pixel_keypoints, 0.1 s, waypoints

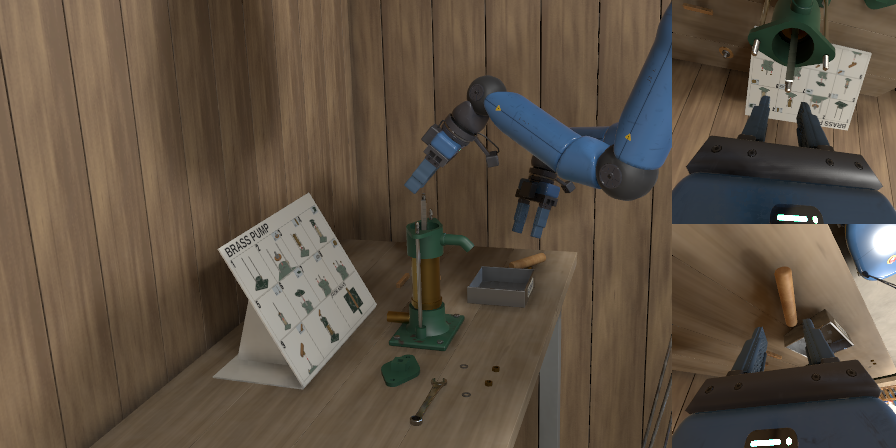R 472 16 2078, -26 96 5, 55 19 -81, 51. L 161 -84 1686, -55 71 45, -36 28 -89, 39. Base. Camera 1497, -6 -96 -27

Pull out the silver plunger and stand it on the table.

R702438499678505500699513500 L615380503 B500500500
